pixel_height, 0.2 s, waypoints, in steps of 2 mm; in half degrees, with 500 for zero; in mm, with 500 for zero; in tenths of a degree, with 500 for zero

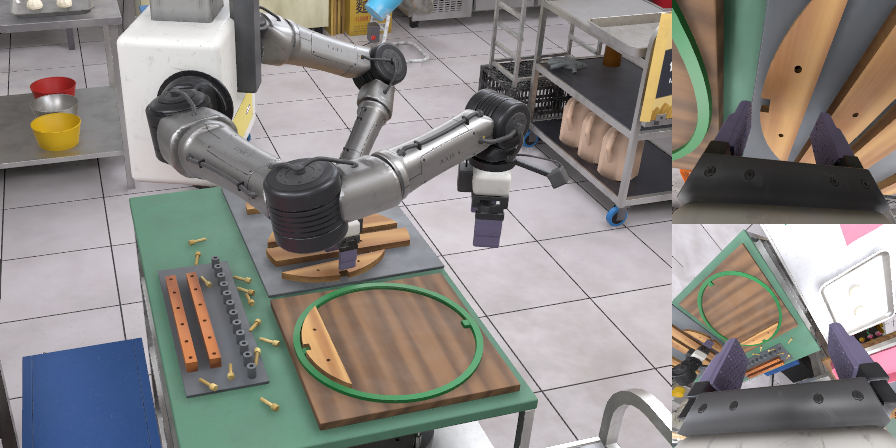R 241 701 1200, 0 100 0, -10 0 -99, 94. L 24 1085 1704, 0 100 0, -40 0 92, 70. Base. Camera 1982, 1 51 86, 100 -1 0

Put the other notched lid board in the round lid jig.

L339255447500500500500 B500500500
